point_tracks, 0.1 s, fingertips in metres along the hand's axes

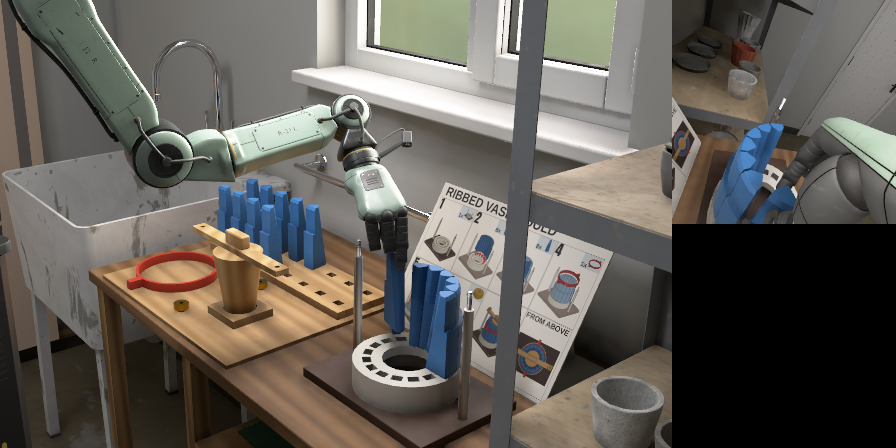R 105 57 1519, 18 93 33, 19 29 -94, 9, tips 20 35 148, 21 74 150, 9 53 76, -14 51 68. Camera 814, 0 -94 -35
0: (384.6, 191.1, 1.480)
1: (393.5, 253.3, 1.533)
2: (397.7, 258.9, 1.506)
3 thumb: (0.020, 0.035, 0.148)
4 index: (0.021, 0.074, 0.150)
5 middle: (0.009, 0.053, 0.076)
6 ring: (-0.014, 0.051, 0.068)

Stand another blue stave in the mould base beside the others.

0: (386.6, 191.6, 1.478)
1: (396.0, 255.1, 1.525)
2: (398.7, 258.9, 1.506)
3 thumb: (0.022, 0.053, 0.143)
4 index: (0.024, 0.055, 0.143)
